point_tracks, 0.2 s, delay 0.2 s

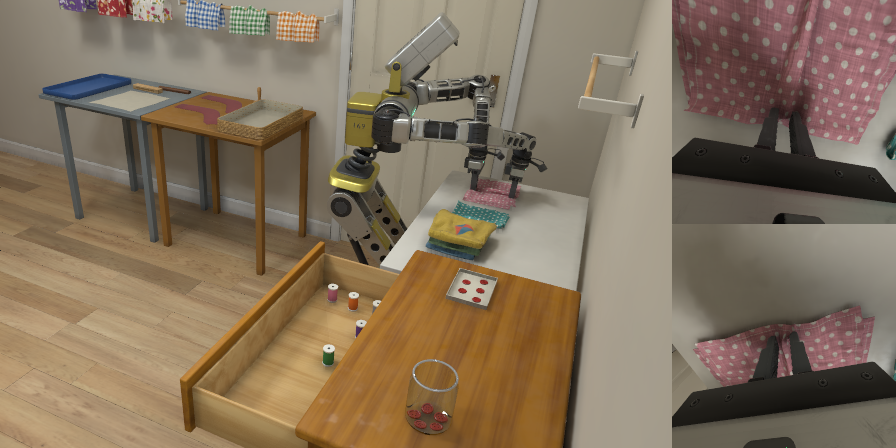R 674 -116 2167, -8 88 47, -37 41 -83, 17. L 538 -146 2213, -1 89 45, -38 41 -83, 17. Base. Camera 1644, 5 -88 -46
0: (518.6, 163.7, 2.110)
1: (511.7, 191.0, 2.182)
2: (510.6, 194.5, 2.152)
10: (476.6, 156.6, 2.158)
11: (471.9, 187.3, 2.197)
12: (473.7, 184.0, 2.228)
base: (0.000, 0.000, 0.000)

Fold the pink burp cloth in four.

0: (518.7, 164.2, 2.111)
1: (511.9, 191.0, 2.186)
2: (510.5, 195.3, 2.149)
10: (476.6, 156.8, 2.159)
11: (471.7, 187.9, 2.195)
12: (473.8, 183.9, 2.231)
